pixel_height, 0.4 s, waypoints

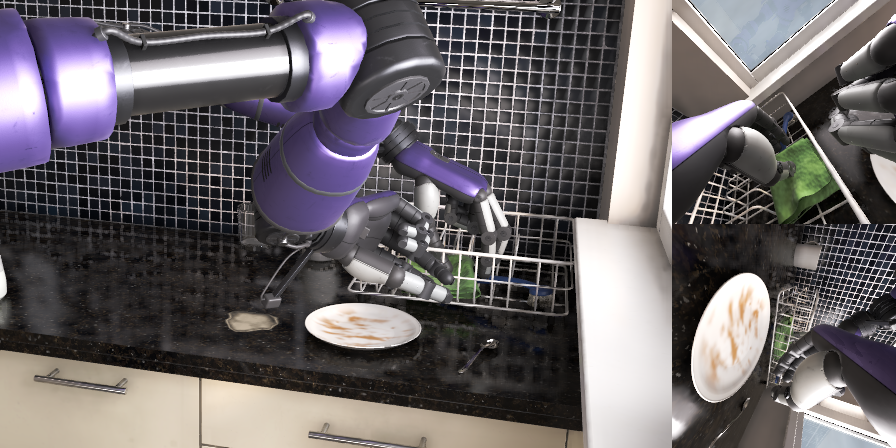R 191 523 1475, 88 47 -4, 6 -2 100, 23, tips 26 57 218, 41 106 219, 11 106 219, -17 70 115, -37 68 104. L 250 541 1658, 13 99 -4, -96 14 23, 44, tips 24 -60 217, 36 -134 224, 7 -128 219, -18 -75 98, -39 -73 89. Camera 614, 1 27 96, 100 -4 0

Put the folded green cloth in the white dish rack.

Rt500499500i500501500m500500500r500501499l500500500 L457249101500500500508t500499500i501493499m500491501r500500499l501501500
